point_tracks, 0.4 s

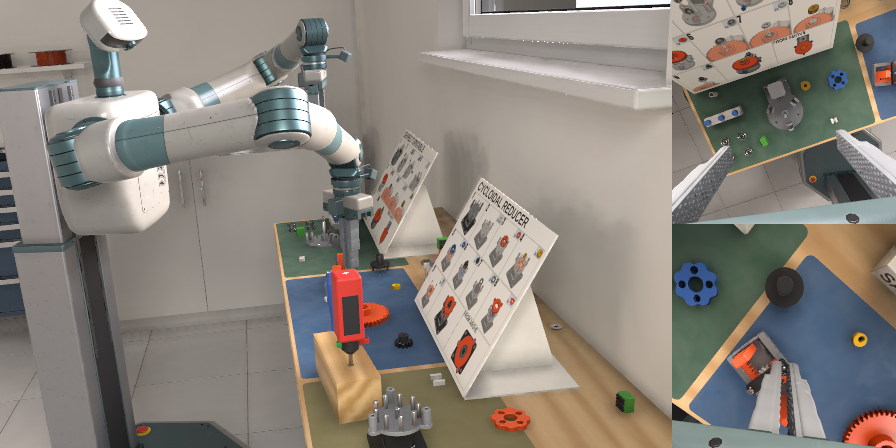R 35 89 1689, 6 96 27, 61 18 -77, 8. L -44 -246 1937, 7 96 27, -8 28 -96, 128. Base. Camera 606, -6 -96 -28
0: (347.0, 211.4, 1.656)
1: (346.3, 259.6, 1.700)
2: (353.8, 262.2, 1.678)
10: (315.2, 85.7, 1.905)
11: (315.6, 135.4, 1.866)
12: (321.1, 126.9, 2.008)
base: (0.000, 0.000, 0.000)

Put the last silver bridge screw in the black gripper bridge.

0: (347.1, 212.9, 1.658)
1: (347.4, 261.4, 1.699)
2: (352.8, 263.3, 1.683)
10: (315.2, 85.6, 1.904)
11: (315.6, 135.4, 1.866)
12: (321.1, 126.9, 2.008)
